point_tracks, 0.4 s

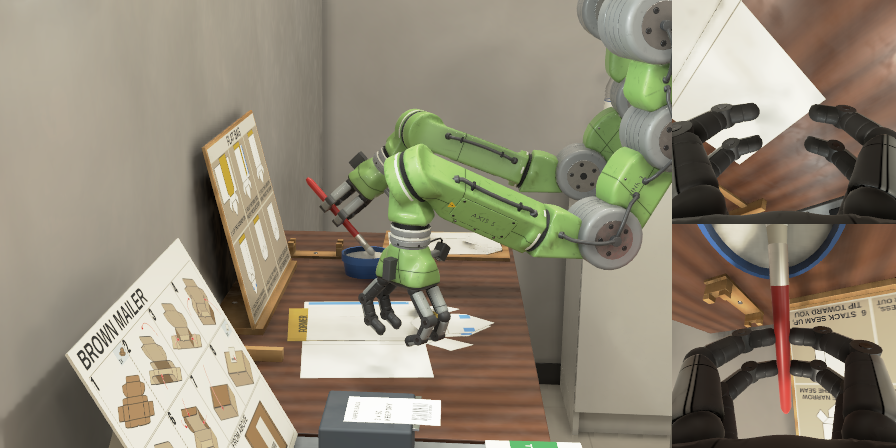R -7 -16 2203, -65 62 43, -38 22 -90, 8, tips 18 -13 130, 18 11 130, -18 11 130, -18 -12 130. L 101 172 1683, -5 96 28, 71 23 -67, 44, tips 18 30 130, 18 -30 130, -18 -30 130, -18 29 130. Base. Camera 617, 0 -97 -24
0: (372.3, 175.8, 2.151)
1: (334.2, 213.3, 2.215)
2: (328.7, 216.4, 2.190)
3: (0.018, -0.013, 0.130)
4: (0.018, 0.011, 0.130)
5: (-0.018, 0.011, 0.130)
6: (-0.018, -0.012, 0.130)
10: (407.3, 261.6, 1.650)
11: (418.0, 343.8, 1.662)
12: (386.2, 331.1, 1.705)
13: (0.018, 0.030, 0.130)
14: (0.018, -0.030, 0.130)
15: (-0.018, -0.030, 0.130)
16: (-0.018, 0.029, 0.130)
base: (0.000, 0.000, 0.000)

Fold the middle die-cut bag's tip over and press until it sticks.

0: (373.4, 171.4, 2.146)
1: (334.5, 209.6, 2.207)
2: (330.6, 211.8, 2.189)
3: (0.018, -0.004, 0.125)
4: (0.018, -0.004, 0.121)
5: (-0.018, -0.004, 0.121)
6: (-0.018, 0.005, 0.121)
10: (407.5, 261.6, 1.650)
11: (418.2, 343.8, 1.662)
12: (386.3, 331.0, 1.705)
15: (-0.018, -0.029, 0.131)
16: (-0.018, 0.029, 0.131)
